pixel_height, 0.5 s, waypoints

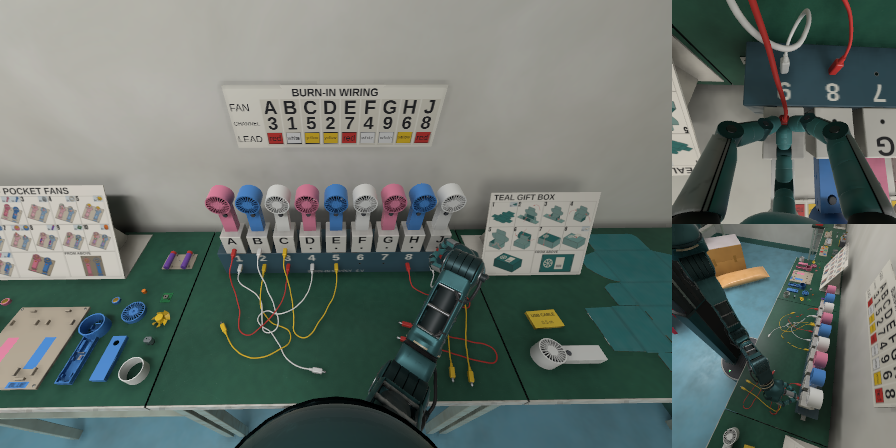R 302 617 491, -6 58 81, -89 -41 23, 1, tips 0 -13 151, 11 7 151, 0 0 144. Base. Head 0 46. Camera 757, 0 72 70, 100 0 0

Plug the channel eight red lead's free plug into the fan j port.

R439249138500500500523t500528481i468480472m518489483 B500500500
